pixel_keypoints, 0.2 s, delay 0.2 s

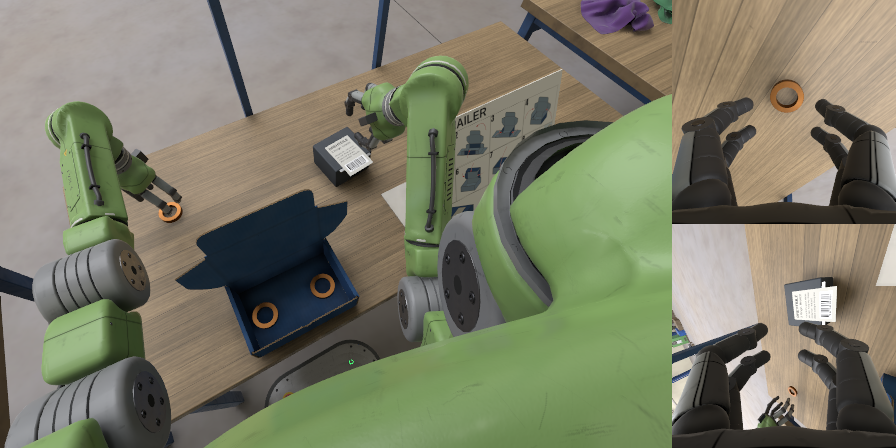R 55 -215 676, -31 -15 94, 36 89 27, 34, tips 18 -25 146, 18 25 147, -18 25 147, -18 -25 146. L -434 -63 788, 3 40 92, -90 -40 20, 69, tips 19 42 147, 18 -42 147, -18 -42 147, -18 42 146. Base. Camera 1556, 0 -46 -89

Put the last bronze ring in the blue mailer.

R552330499521324498531366501t500500500i500500500m500500500r500501500 L297428529311455526341477524t500500500i500500500m500500500r500500500 B500500500
